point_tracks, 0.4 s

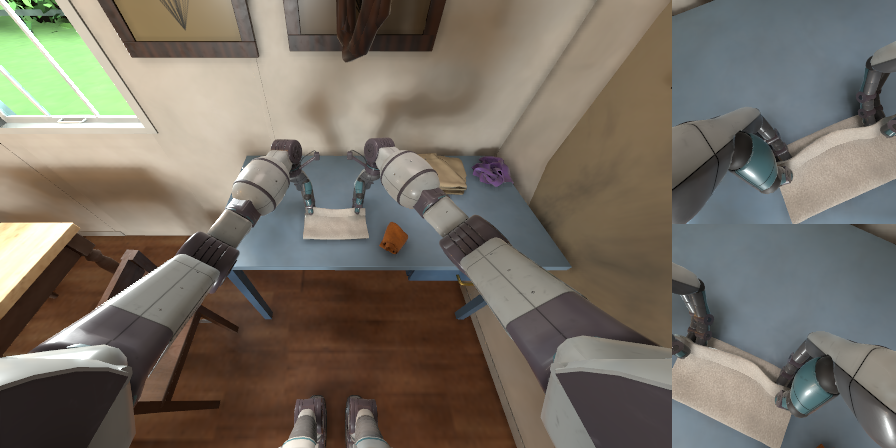R 86 -61 923, -18 98 11, -3 -12 99, 8, tips 21 44 153, 30 72 155, 6 72 155. L -103 -57 920, 23 97 13, 3 12 -99, 7, tips 21 -44 153, 30 -72 155, 6 -72 154. Base. Head 0 52. Camera 1543, 0 -61 -79
0: (361.7, 179.2, 0.909)
1: (356.4, 208.4, 0.909)
2: (355.6, 208.1, 0.936)
3: (0.021, 0.044, 0.153)
4: (0.030, 0.072, 0.155)
5: (0.006, 0.072, 0.155)
10: (302.9, 180.3, 0.905)
11: (309.8, 209.4, 0.907)
12: (310.3, 209.0, 0.934)
13: (0.021, -0.044, 0.153)
14: (0.030, -0.072, 0.155)
15: (0.006, -0.072, 0.154)
base: (0.000, 0.000, 0.000)
head: (0.001, 0.909)

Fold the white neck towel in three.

0: (361.7, 176.5, 0.902)
1: (356.2, 206.3, 0.909)
2: (355.1, 205.0, 0.946)
3: (0.021, 0.037, 0.153)
4: (0.030, 0.078, 0.154)
5: (0.006, 0.078, 0.155)
10: (302.3, 177.6, 0.898)
11: (309.5, 207.2, 0.907)
12: (310.2, 205.8, 0.943)
13: (0.022, -0.038, 0.154)
14: (0.030, -0.078, 0.155)
15: (0.006, -0.079, 0.154)
head: (0.003, 0.909)
